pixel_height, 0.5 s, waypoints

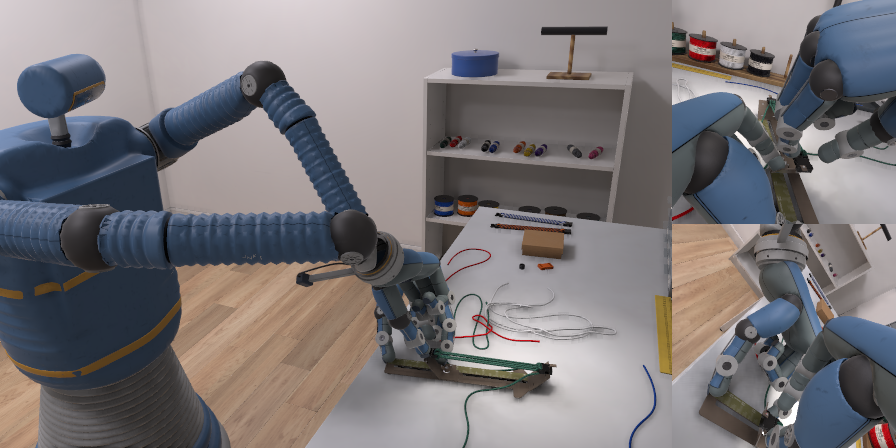R 139 640 957, 36 93 -11, 39 -4 92, 11, tips 26 48 198, 28 101 200, 11 70 120, -19 64 106. L 127 701 994, -11 68 -73, -97 7 22, 51, tips 30 -23 198, 27 -127 200, 11 -72 101, -19 -69 90. Camera 729, -2 39 92, 100 4 0

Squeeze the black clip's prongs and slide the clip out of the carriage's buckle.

R425342073500497500500t500500500i500500500m500500500r500500499 L413354021501500501485t497491499i500510499m500500500r500501500
